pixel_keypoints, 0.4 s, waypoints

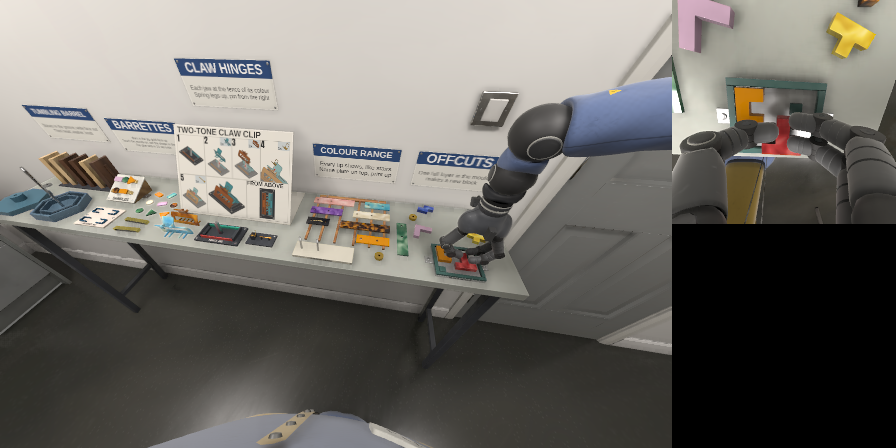R 362 93 633, 4 72 70, 98 10 -15, 10, tips 0 -18 159, 15 15 160, -15 15 160. Base. Camera 542, 0 -72 -69

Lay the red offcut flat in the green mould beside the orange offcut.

R644505498622549496630551499t500503498i500497499m500498499 B500500500
